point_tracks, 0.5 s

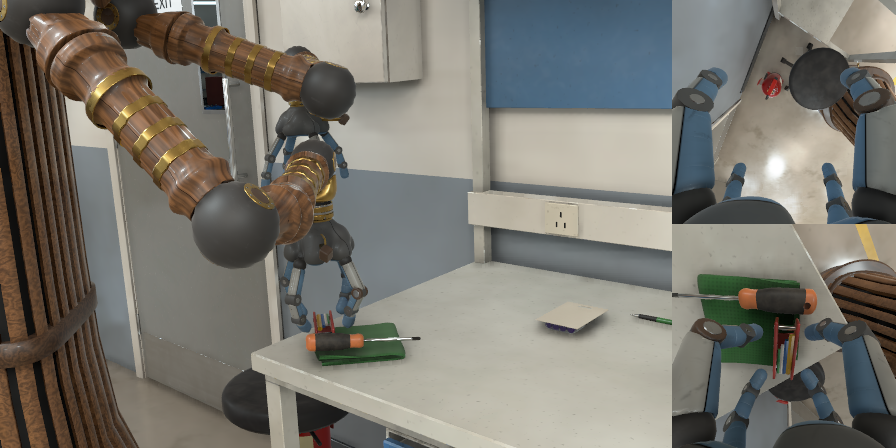R -22 166 1403, 6 97 23, -79 -9 60, 86, tips 0 -54 179, 53 0 179, 0 52 179, -52 0 179. L -76 -116 1905, 6 97 22, 48 16 -86, 195, tips 0 110 179, 110 0 179, 0 -110 179, -110 0 179. Camera 531, -6 -97 -22
0: (318.6, 249.9, 1.376)
1: (346.0, 317.3, 1.372)
2: (300.9, 308.1, 1.435)
3: (0.000, -0.054, 0.179)
4: (0.053, 0.000, 0.179)
5: (0.000, 0.052, 0.179)
6: (-0.052, 0.000, 0.179)
10: (301.5, 128.8, 1.879)
11: (324.9, 181.7, 1.812)
12: (286.7, 172.1, 1.998)
13: (0.000, 0.110, 0.179)
14: (0.110, 0.000, 0.179)
15: (0.000, -0.110, 0.179)
16: (-0.110, 0.000, 0.179)

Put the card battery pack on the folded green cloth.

0: (353.3, 211.9, 1.359)
1: (386.7, 279.6, 1.353)
2: (333.5, 271.0, 1.428)
3: (0.000, -0.060, 0.178)
4: (0.060, 0.000, 0.179)
5: (0.000, 0.061, 0.179)
6: (-0.060, 0.000, 0.179)
10: (301.5, 128.8, 1.879)
11: (324.9, 181.7, 1.813)
12: (286.7, 172.1, 1.998)
